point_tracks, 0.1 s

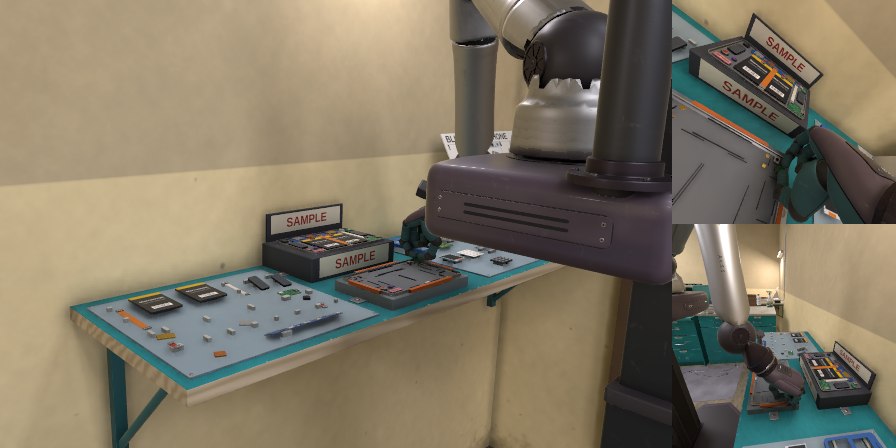R 169 77 1242, -3 98 22, -61 -19 77, 0, tips 18 36 107, 19 55 108, 7 44 65, -10 41 58, -22 41 52. Base. Camera 355, 3 -98 -21
0: (420.5, 202.9, 1.216)
1: (420.7, 261.3, 1.234)
2: (413.7, 259.1, 1.250)
3: (0.018, 0.036, 0.107)
4: (0.019, 0.055, 0.108)
5: (0.007, 0.044, 0.065)
6: (-0.010, 0.041, 0.058)
7: (-0.022, 0.041, 0.052)
base: (0.000, 0.000, 0.000)

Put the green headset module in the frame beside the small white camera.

0: (420.3, 204.3, 1.217)
1: (420.6, 262.7, 1.235)
2: (413.6, 260.3, 1.251)
3: (0.018, 0.040, 0.105)
4: (0.019, 0.051, 0.106)
7: (-0.021, 0.041, 0.052)
